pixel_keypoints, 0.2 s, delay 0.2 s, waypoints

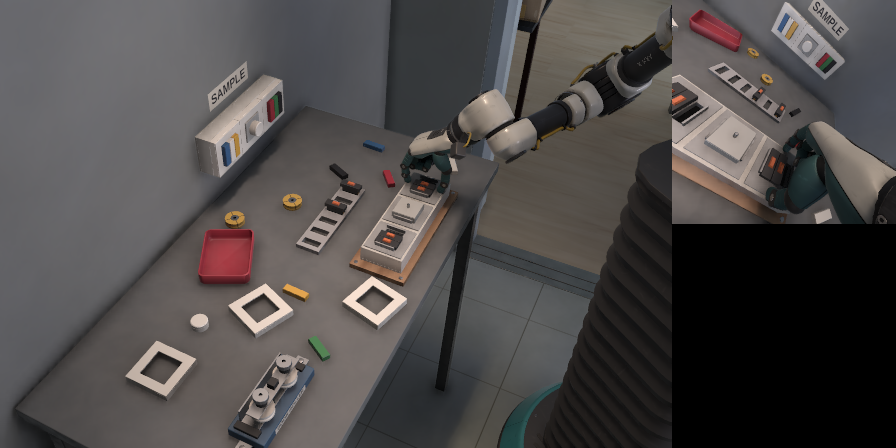R 182 -86 1527, 0 73 68, -89 -31 33, 38, tips 15 10 124, 15 83 125, 6 44 71, -10 40 62, -22 40 56. Base. Camera 1042, 0 -73 -68

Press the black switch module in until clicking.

R591355493600433493571419494t500501500i500501500m500499503r500500503l501499503 B500500500
